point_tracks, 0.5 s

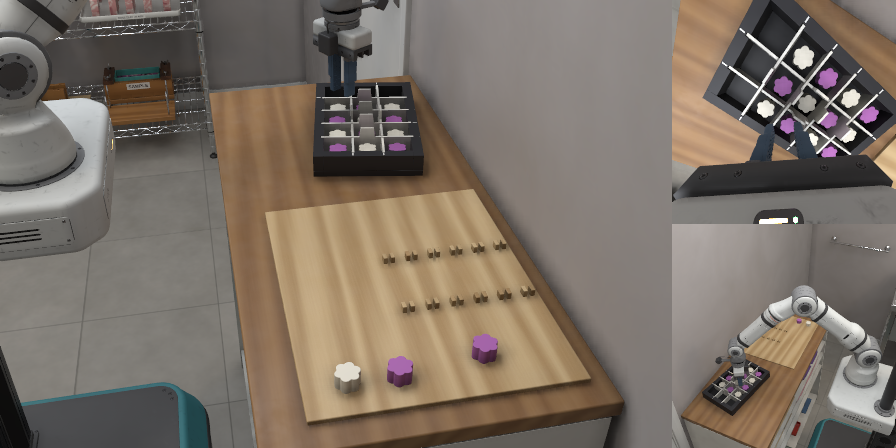R 12 -259 1459, 1 82 57, 67 42 -61, 27. Base. Camera 723, -1 -82 -57
0: (341.0, 23.9, 1.390)
1: (333.1, 81.6, 1.473)
2: (350.1, 89.4, 1.444)
base: (0.000, 0.000, 0.000)

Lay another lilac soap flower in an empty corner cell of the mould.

0: (363.0, 47.7, 1.285)
1: (354.3, 107.8, 1.370)
2: (370.3, 117.9, 1.338)
